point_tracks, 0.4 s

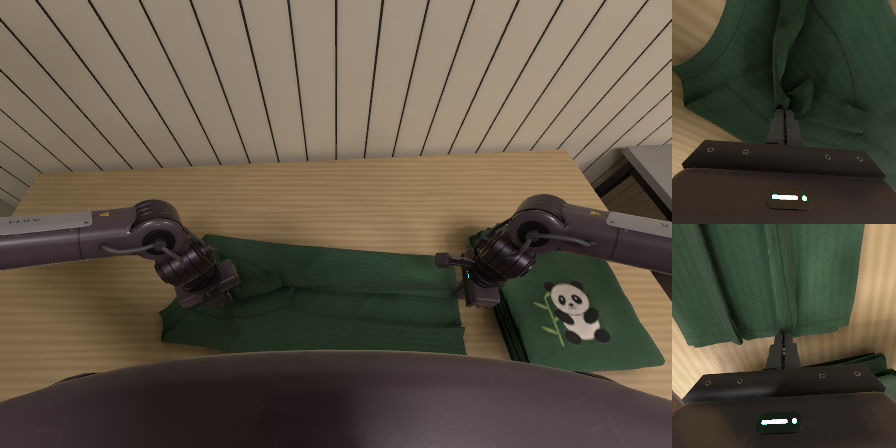R 288 159 653, 0 52 85, 11 -85 52, 2. L -254 172 648, 0 53 85, 87 -41 26, 2. Base. Head 0 58. Camera 685, 0 -53 -85
0: (482.8, 272.3, 0.550)
1: (460.2, 296.2, 0.647)
2: (459.1, 287.1, 0.658)
10: (203.7, 279.2, 0.546)
11: (228.9, 295.7, 0.651)
12: (219.6, 300.3, 0.645)
base: (0.000, 0.000, 0.000)
head: (-0.003, 1.012)

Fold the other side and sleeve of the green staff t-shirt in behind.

0: (481.8, 278.5, 0.551)
1: (459.5, 301.4, 0.648)
2: (458.4, 292.3, 0.659)
10: (203.5, 282.6, 0.548)
11: (229.0, 298.3, 0.653)
12: (219.0, 303.2, 0.647)
head: (-0.005, 1.011)
